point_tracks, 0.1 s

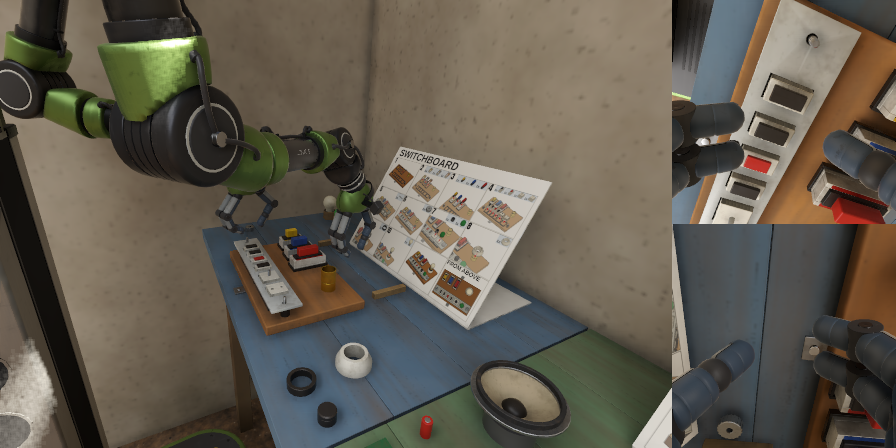R 38 51 793, -3 94 35, -77 20 -60, 34, tips 0 -26 146, 12 25 147, -12 25 146. L -200 12 801, -3 93 36, 72 -23 66, 41, tips 0 29 130, 12 -29 131, -12 -28 131. Base. Camera 1226, 3 -93 -36
0: (354.4, 194.7, 0.751)
1: (360.2, 242.3, 0.809)
2: (342.8, 248.0, 0.777)
3: (0.000, -0.026, 0.146)
4: (0.012, 0.025, 0.147)
5: (-0.012, 0.025, 0.146)
10: (245.7, 177.3, 0.758)
11: (260.1, 225.0, 0.821)
12: (237.0, 231.2, 0.781)
13: (0.000, 0.029, 0.130)
14: (0.012, -0.029, 0.131)
15: (-0.012, -0.028, 0.131)
base: (0.000, 0.000, 0.000)

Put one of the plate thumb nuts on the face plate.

0: (347.7, 190.7, 0.819)
1: (352.5, 234.4, 0.880)
2: (337.9, 240.1, 0.843)
10: (240.0, 173.9, 0.807)
11: (250.8, 219.2, 0.869)
12: (235.2, 224.6, 0.831)
13: (0.000, 0.022, 0.127)
14: (0.012, -0.022, 0.129)
15: (-0.012, -0.022, 0.129)
